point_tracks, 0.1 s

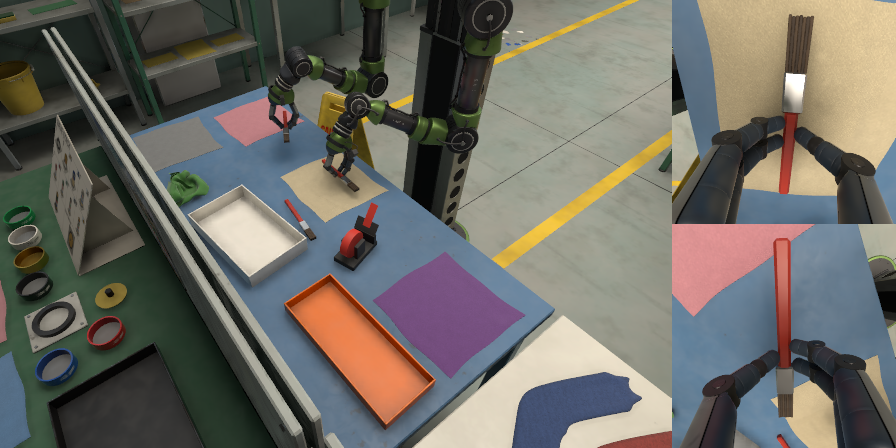R -184 -360 1525, 3 69 72, 98 -16 11, 11, tips 0 -13 145, 12 14 146, -12 16 146. L 13 -179 1427, 3 69 72, -83 42 -37, 9, tips 0 20 145, 12 -7 146, -12 -7 146. Base. Camera 944, -3 -69 -72
0: (280.0, 93.0, 1.439)
1: (280.0, 123.9, 1.523)
2: (288.5, 122.8, 1.527)
3: (0.000, -0.013, 0.145)
4: (0.012, 0.014, 0.146)
5: (-0.012, 0.016, 0.146)
10: (337.9, 140.4, 1.340)
11: (335.4, 171.6, 1.421)
12: (342.5, 168.4, 1.432)
13: (0.000, 0.020, 0.145)
14: (0.012, -0.007, 0.146)
15: (-0.012, -0.007, 0.146)
base: (0.000, 0.000, 0.000)

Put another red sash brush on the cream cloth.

0: (284.5, 96.5, 1.436)
1: (285.7, 127.1, 1.522)
2: (291.1, 126.2, 1.525)
3: (0.000, 0.001, 0.139)
4: (0.012, 0.005, 0.143)
5: (-0.012, 0.004, 0.141)
10: (337.4, 143.4, 1.351)
11: (336.0, 173.7, 1.433)
12: (340.9, 171.5, 1.441)
13: (0.000, 0.006, 0.140)
14: (0.012, 0.004, 0.141)
15: (-0.012, 0.004, 0.141)
